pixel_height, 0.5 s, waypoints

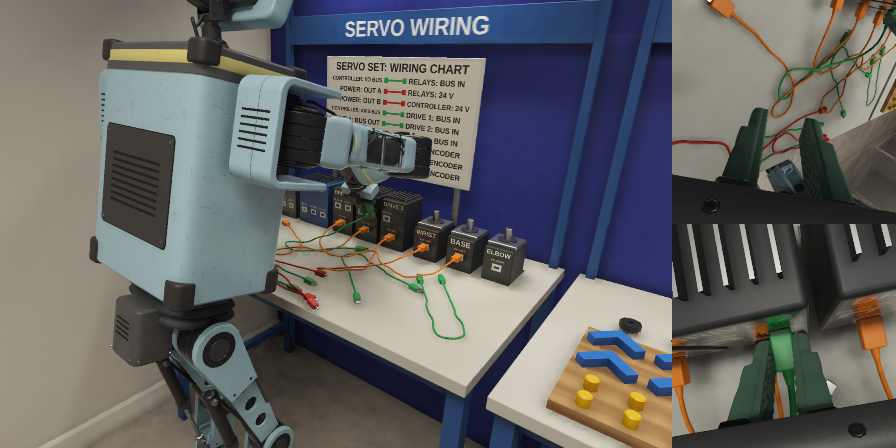R 114 457 1366, 31 87 38, 77 0 -64, 15. L -257 355 1534, 54 71 -46, 55 -71 -45, 26. Base. Camera 566, 1 34 94, 100 -2 0

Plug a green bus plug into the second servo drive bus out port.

R368213109500500501515 L259167211 B500500500
